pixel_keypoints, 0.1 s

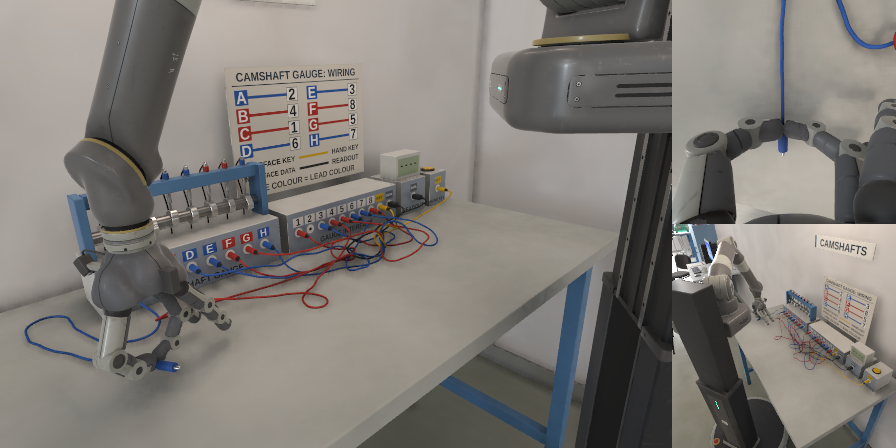R -251 192 623, 4 95 32, 41 -31 86, 0, tips 0 -13 158, 30 115 165, 0 9 160, -30 115 165. Base. Camera 1255, -4 -94 -33

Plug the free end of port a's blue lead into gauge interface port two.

R303577495313700495324689495t500504498i500495503m500494497r500492505 B500500500
